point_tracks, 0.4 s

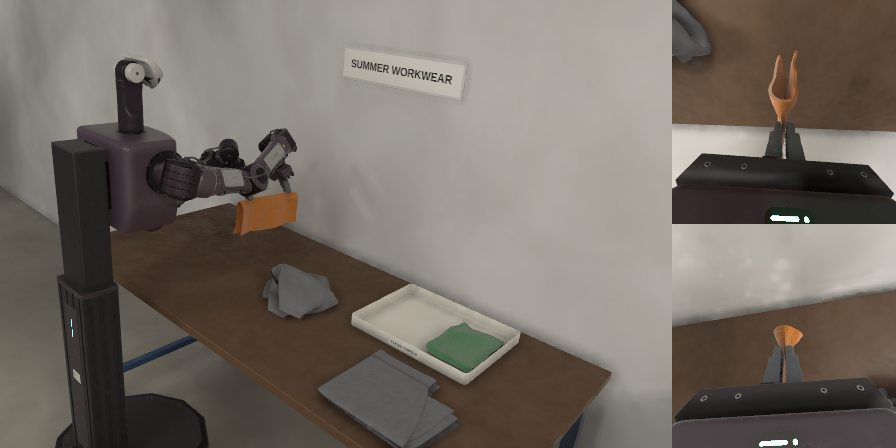R -191 -133 2250, 25 75 61, 68 31 -66, 4. L -322 -100 2137, 25 75 61, -68 -31 66, 5. Base. Camera 1757, 8 -93 -36
0: (276.3, 163.9, 2.177)
1: (284.0, 188.0, 2.258)
2: (287.9, 189.7, 2.242)
10: (236.8, 170.1, 2.063)
11: (246.3, 195.2, 2.145)
12: (250.2, 197.1, 2.129)
base: (0.000, 0.000, 0.000)

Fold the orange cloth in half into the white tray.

0: (276.5, 163.9, 2.176)
1: (284.0, 187.9, 2.259)
2: (288.2, 189.7, 2.241)
10: (236.8, 170.1, 2.062)
11: (246.2, 195.1, 2.145)
12: (250.3, 197.2, 2.127)
base: (-0.002, -0.110, 0.010)
